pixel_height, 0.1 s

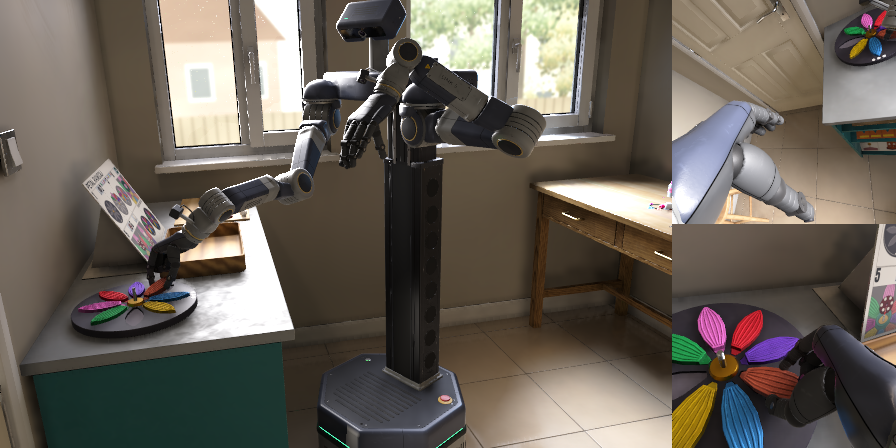R -452 505 1258, -21 90 -38, -88 -1 47, 20, tips 16 23 124, 16 70 125, 7 45 63, -10 43 56, -22 42 51. L 55 204 1196, 0 100 0, 74 0 67, 96, tips 15 12 123, 21 -106 124, 4 -106 125, -13 -107 122, -28 -104 102. Base. Camera 547, -1 28 96, 100 4 0

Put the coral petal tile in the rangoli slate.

R158282041498500500485t502515497i501486496m500500500r500500500l500500500 B500500500
